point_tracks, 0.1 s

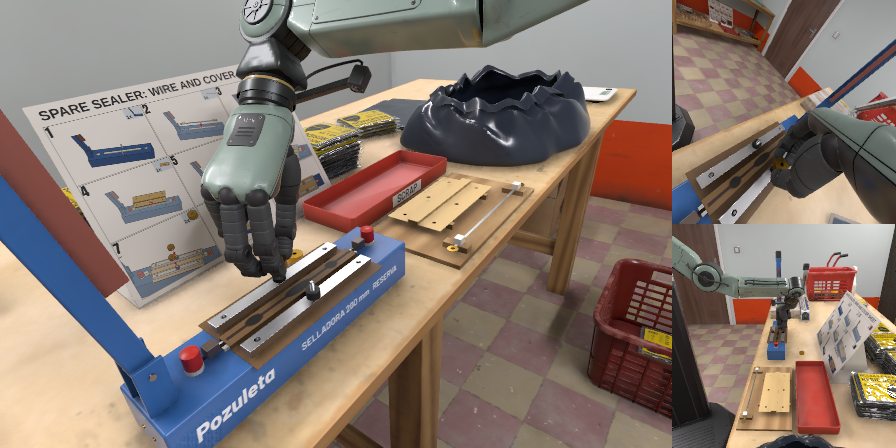R -70 36 468, 8 88 47, -34 47 -81, 16, tips 21 38 148, 31 73 150, 8 73 149, -13 51 67. Base. Camera 352, -9 -87 -48
0: (256.2, 154.4, 0.411)
1: (281.2, 246.5, 0.483)
2: (266.9, 263.2, 0.454)
3: (0.021, 0.038, 0.148)
4: (0.031, 0.073, 0.150)
5: (0.008, 0.073, 0.149)
6: (-0.013, 0.051, 0.067)
base: (0.000, 0.000, 0.000)

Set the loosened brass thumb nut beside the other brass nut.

0: (254.3, 153.1, 0.410)
1: (277.1, 249.0, 0.475)
2: (268.7, 258.7, 0.458)
3: (0.020, 0.052, 0.144)
4: (0.030, 0.066, 0.148)
5: (0.008, 0.067, 0.147)
